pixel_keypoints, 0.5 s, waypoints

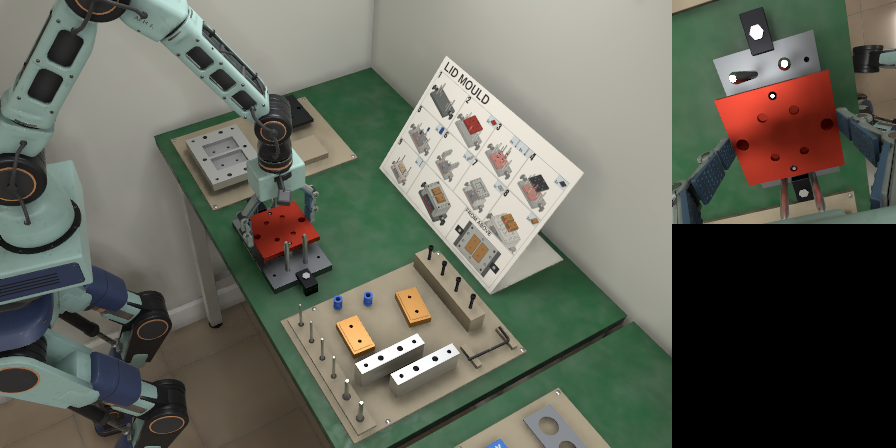R -115 10 1365, -2 69 73, -87 34 -35, 124. Base. Camera 1059, 1 -68 -73

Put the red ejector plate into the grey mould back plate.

R441448506471494503415528507
